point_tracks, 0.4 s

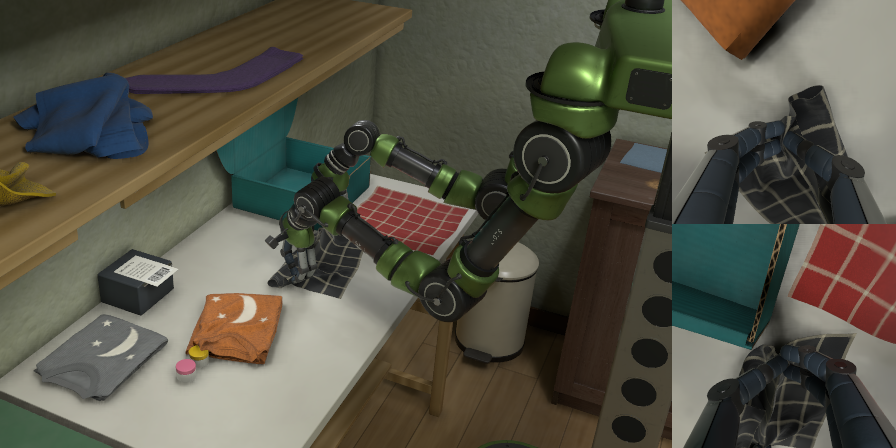R -17 -9 2004, -3 87 49, 100 4 -1, 0, tips 0 -5 143, 12 5 145, -12 5 145. L -88 114 1844, -3 87 49, -62 -40 68, 0, tips 0 7 143, 12 -8 145, -12 -9 145. Base. Camera 1040, 3 -87 -49
0: (329.4, 175.5, 1.945)
1: (324.2, 219.1, 2.004)
2: (332.3, 219.4, 2.004)
3: (0.000, -0.005, 0.143)
4: (0.012, 0.005, 0.145)
5: (-0.012, 0.005, 0.145)
10: (296.3, 227.5, 1.785)
11: (293.6, 271.5, 1.851)
12: (298.7, 275.5, 1.837)
13: (0.000, 0.007, 0.143)
14: (0.012, -0.008, 0.145)
15: (-0.012, -0.009, 0.145)
base: (0.000, 0.000, 0.000)

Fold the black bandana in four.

0: (332.1, 169.8, 1.933)
1: (325.9, 213.6, 1.993)
2: (334.1, 214.1, 1.993)
3: (0.000, 0.012, 0.134)
4: (0.012, -0.008, 0.138)
5: (-0.012, -0.009, 0.138)
10: (299.5, 214.7, 1.764)
11: (295.8, 259.4, 1.830)
12: (301.0, 263.5, 1.817)
13: (0.000, -0.010, 0.134)
14: (0.012, 0.005, 0.139)
15: (-0.012, 0.005, 0.139)
